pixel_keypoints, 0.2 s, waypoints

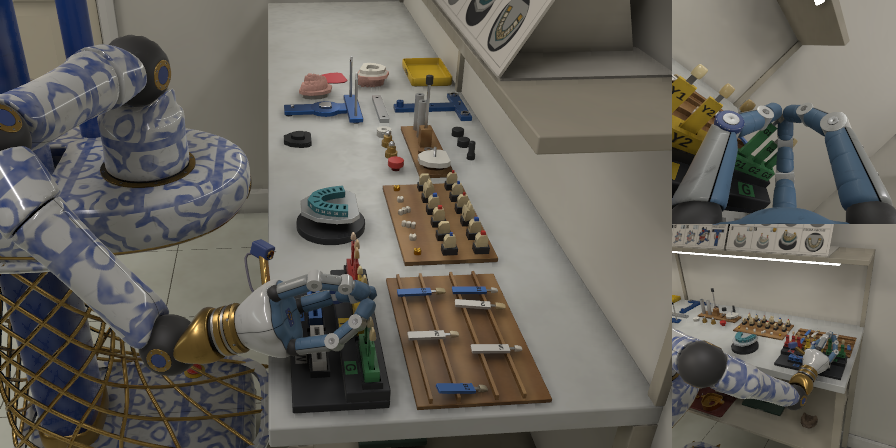R 29 83 803, 92 -26 -28, -24 19 -95, 4, tips 0 -11 147, 7 4 145, -8 7 146. Base. Camera 596, 0 -86 -52

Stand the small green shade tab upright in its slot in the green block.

R430646502526608500522615505t500502499i499500500m502497499
